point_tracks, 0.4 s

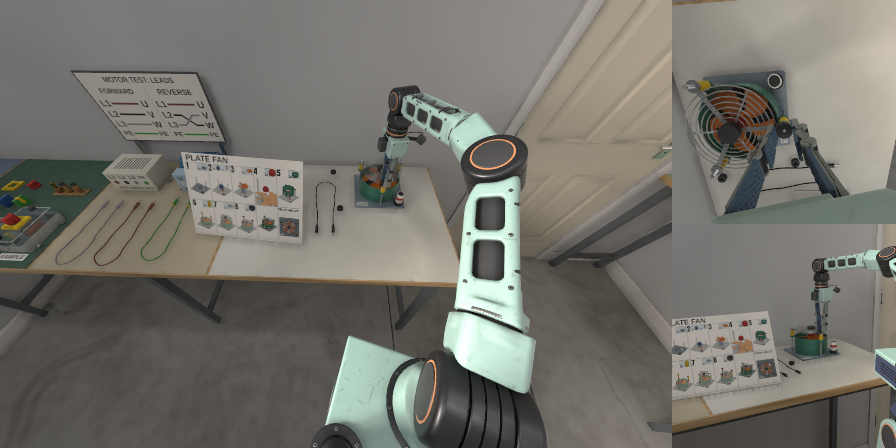R 188 -169 841, -1 63 78, 16 77 -62, 25. Base. Camera 710, 0 -62 -79
0: (391.5, 149.7, 0.748)
1: (383.3, 174.1, 0.855)
2: (386.8, 181.8, 0.827)
base: (0.000, 0.000, 0.000)

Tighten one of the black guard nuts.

0: (390.4, 149.5, 0.748)
1: (387.5, 175.1, 0.851)
2: (380.6, 180.0, 0.834)
